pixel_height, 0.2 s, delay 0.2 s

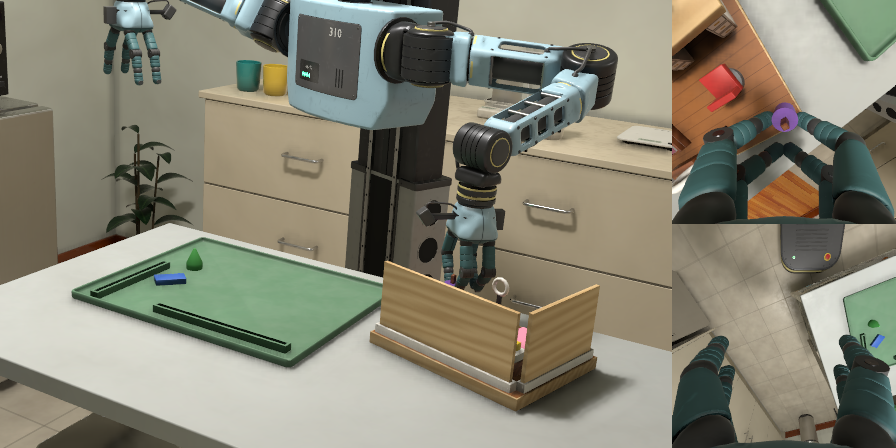R -373 282 1750, 0 100 0, 63 0 -78, 112, tips 19 -66 131, 19 66 131, -19 66 131, -19 -66 131. L 236 517 1341, -1 100 0, -23 -1 97, 19, tips 18 18 130, 19 -17 131, -19 -7 127, -19 6 127. Base. Camera 577, 2 31 95, 100 -6 0

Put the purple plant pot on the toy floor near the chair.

R130071294 L470289052499500499485t500491497i500515495m500503499r500497499 B500500500
